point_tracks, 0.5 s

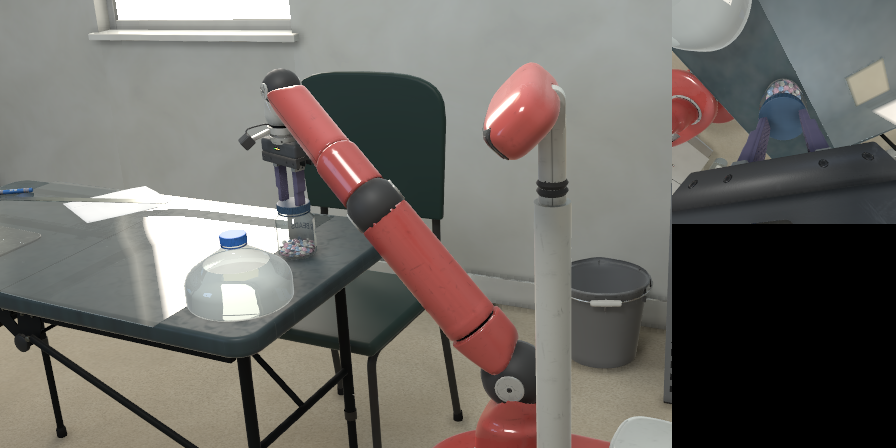R -90 -55 1932, 8 94 34, -65 -21 73, 42. Camera 1452, -8 -94 -34
0: (285.1, 138.5, 1.891)
1: (300.3, 198.8, 1.909)
2: (281.3, 192.9, 1.954)

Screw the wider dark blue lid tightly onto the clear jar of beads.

0: (285.0, 149.2, 1.901)
1: (295.6, 210.4, 1.914)
2: (287.0, 202.0, 1.969)
